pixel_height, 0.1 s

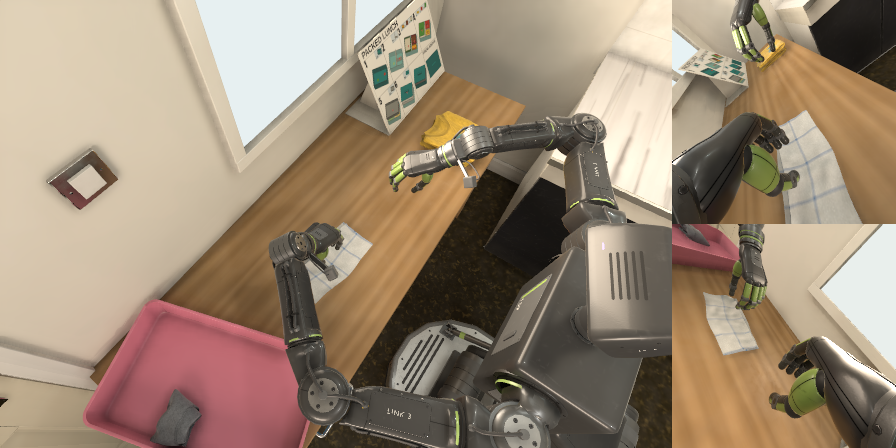R 188 835 588, -21 98 0, -98 -21 3, 38, tips 15 21 125, 21 73 126, 4 73 125, -12 73 121, -28 75 109. L -24 895 417, 4 100 3, -60 5 -80, 42, tips 15 -18 124, 21 -75 126, 4 -76 125, -12 -76 121, -28 -78 109. Base. Camera 980, -1 87 49, 100 1 0

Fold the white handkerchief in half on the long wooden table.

R405187145500500500501t500500500i501501500m500500500r500500500l501500499 L330256054501500500501t500500500i500500500m500500500r500500500l500501501 B500500500
